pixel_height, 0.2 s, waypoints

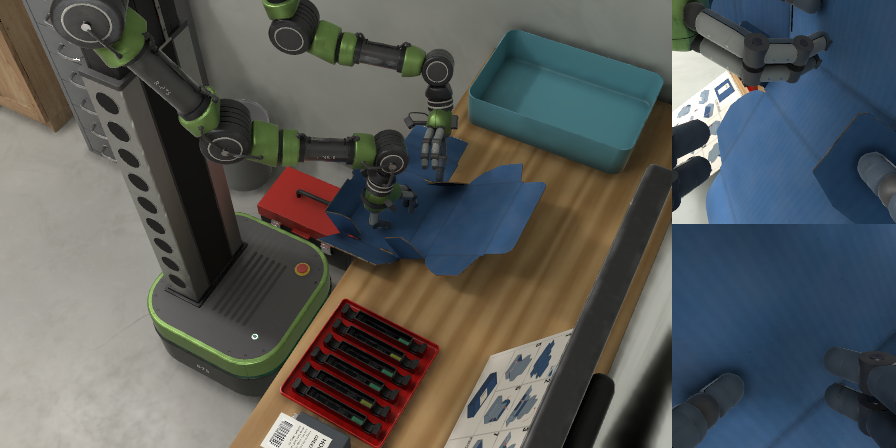R 69 1490 1122, 33 92 21, 77 -39 50, 45, tips 0 -32 146, 12 31 146, -12 31 146. L 158 1419 1196, -15 40 -90, 28 89 35, 85, tips 0 52 145, 12 -50 146, -12 -50 147. Base. Camera 1522, -4 80 59, 100 5 0

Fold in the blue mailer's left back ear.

R396217021501500499514t500486502i500500500m500500500 L433185077496503501499t500499500i500500500m500499500 B500500500
